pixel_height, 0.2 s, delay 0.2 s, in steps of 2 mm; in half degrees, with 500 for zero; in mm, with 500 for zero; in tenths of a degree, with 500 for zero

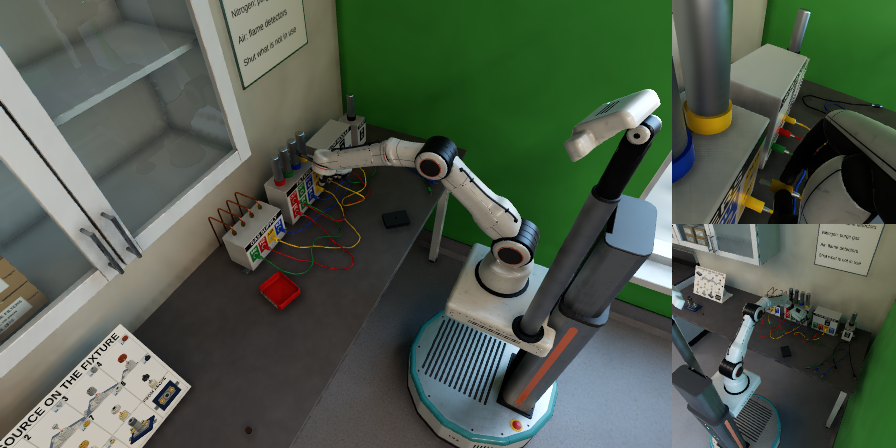R -123 1108 1268, -29 94 18, 52 0 86, 0, tips 24 53 154, 26 80 156, 9 64 89, -15 61 80, -32 60 72. Base. Camera 2049, -5 73 68, 100 7 0

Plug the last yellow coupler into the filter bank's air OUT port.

R325180471501502500501t505532480i507469479m500500500r500500500l501500500 B500500500
